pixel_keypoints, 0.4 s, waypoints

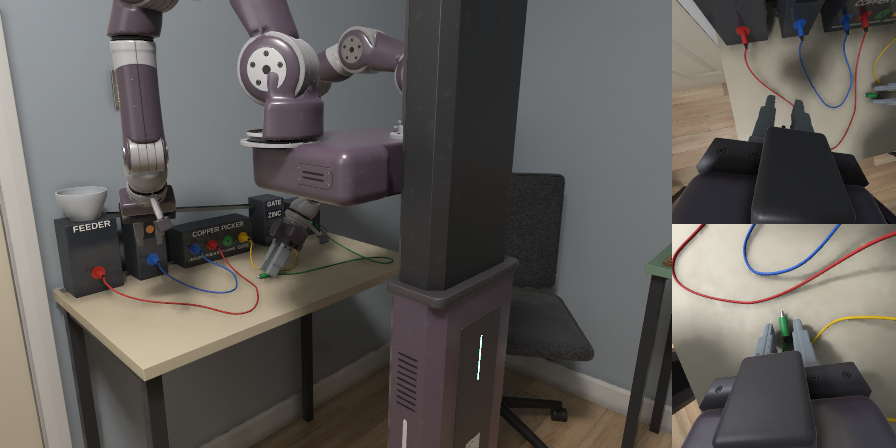R -165 111 1235, -48 87 -7, -51 -22 83, 27. L -379 26 1011, -24 66 71, 91 -11 41, 26. Base. Camera 455, 0 -96 -26

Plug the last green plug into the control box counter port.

R456507502435572511431568493 L312456499 B500500500
